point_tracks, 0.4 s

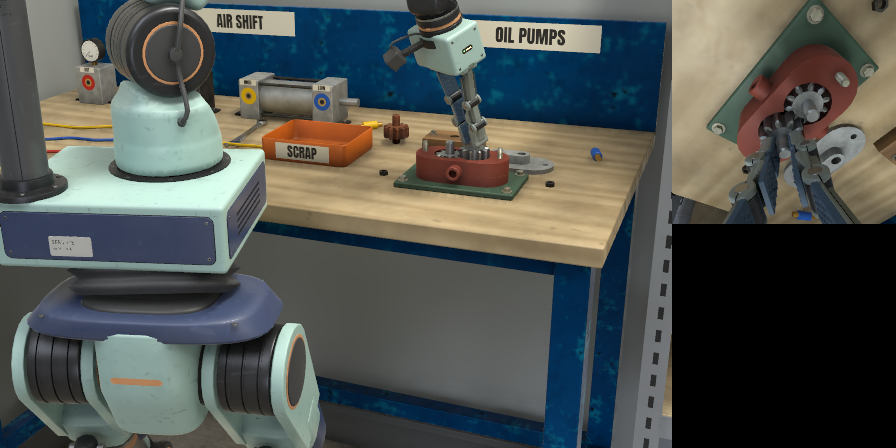R 209 -142 1453, 32 79 53, -53 -31 79, 13. Camera 487, -2 -93 -36
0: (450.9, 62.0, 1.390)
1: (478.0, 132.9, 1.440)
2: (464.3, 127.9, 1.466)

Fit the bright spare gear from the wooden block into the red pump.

0: (450.8, 73.2, 1.396)
1: (475.1, 142.4, 1.451)
2: (466.7, 139.2, 1.467)
